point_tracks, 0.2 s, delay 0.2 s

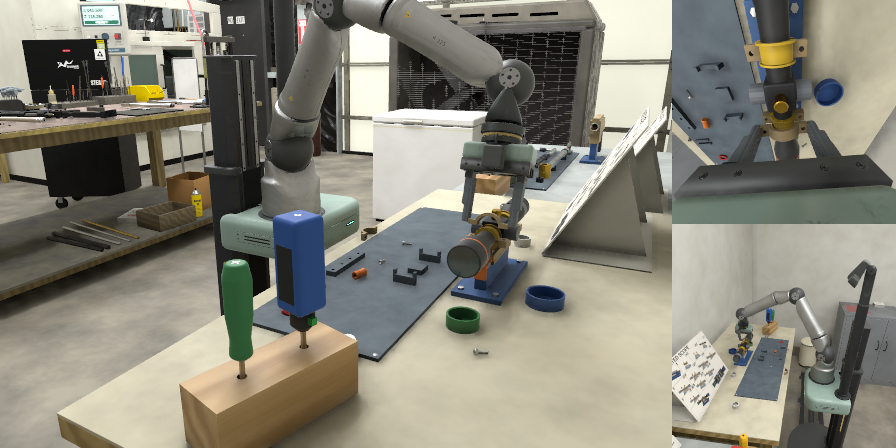R 254 -11 888, -15 99 1, 86 13 -49, 65. Base. Camera 378, -2 -96 -30
0: (499.6, 144.6, 0.887)
1: (463.3, 213.2, 0.909)
2: (515.0, 219.9, 0.867)
base: (0.000, 0.000, 0.000)

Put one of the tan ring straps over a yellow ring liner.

0: (499.2, 149.2, 0.888)
1: (465.9, 217.9, 0.908)
2: (511.4, 224.0, 0.871)
